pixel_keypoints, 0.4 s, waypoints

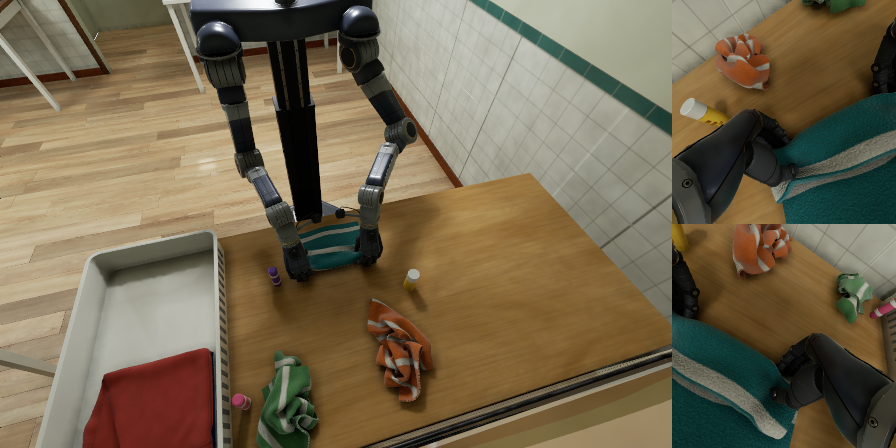R -96 151 1024, 13 41 90, 26 86 -43, 26, tips 15 21 126, 21 62 126, 4 63 126, -13 66 121, -28 67 109. L 81 112 1052, -20 48 85, -25 -87 43, 30, tips 15 -21 125, 21 -66 126, 4 -66 125, -13 -65 122, -27 -64 109. Base. Camera 1733, -1 -59 -80

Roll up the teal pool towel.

R464551500471562496473573504t500503499i500489499m500490499r500493500l500492500 L533527500521542496524556503t500497499i500508500m500508500r500509500l500508500 B501500500
